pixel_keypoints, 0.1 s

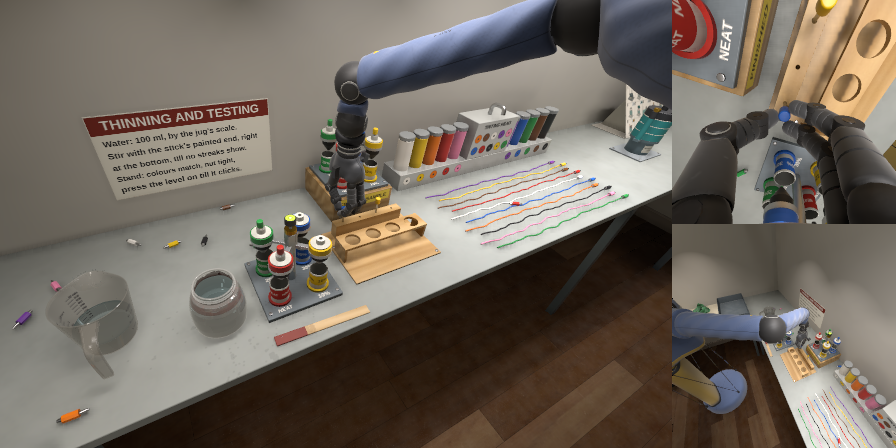R 20 -48 982, -7 76 64, 68 51 -53, 8, tips 0 -18 177, 15 15 178, -15 9 178. Base. Camera 695, 7 -77 -63

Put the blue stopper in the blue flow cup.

R509422500503472497508477502t500510496i500492497m500495497 B500500500
